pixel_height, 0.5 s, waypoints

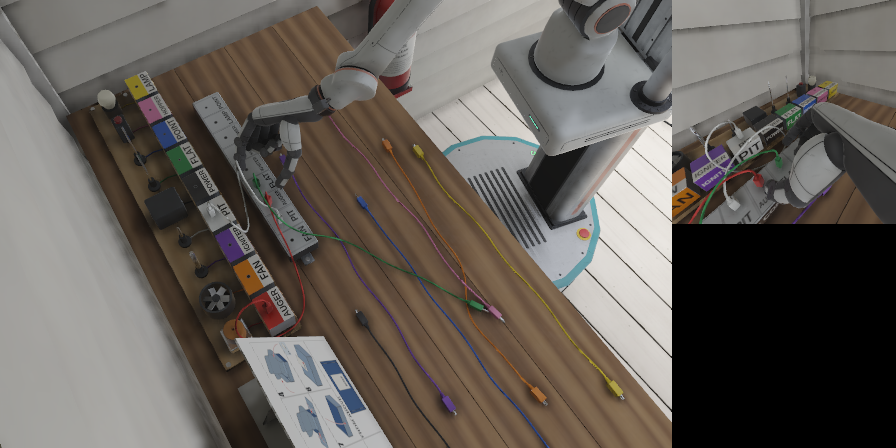R -167 1040 671, -30 76 -58, -89 0 46, 49, tips 22 17 176, 21 113 178, 9 62 106, -14 57 93, -31 56 83. Base. Camera 1119, 0 89 46, 100 0 0

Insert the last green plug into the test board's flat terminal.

R294175120504469497497t500503500i500500500m500500500r500500500l501500502 B500500500
